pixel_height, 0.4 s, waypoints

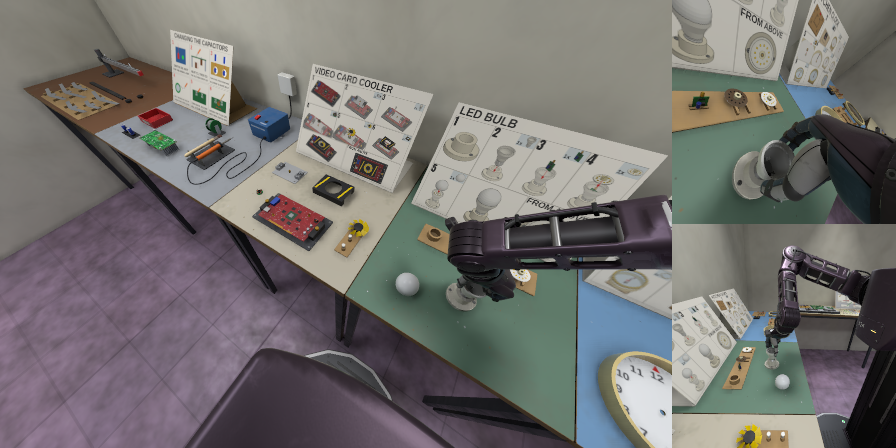R 303 471 184, -1 100 0, 100 1 -7, 47, tips 14 9 104, 20 69 105, 4 68 105, -9 36 47, -18 35 43. Base. Camera 549, 0 80 60, 100 0 0

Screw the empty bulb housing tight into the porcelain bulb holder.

R474284078500527499485t501515498i499490499m501487497r500500500l500500501 B500500500
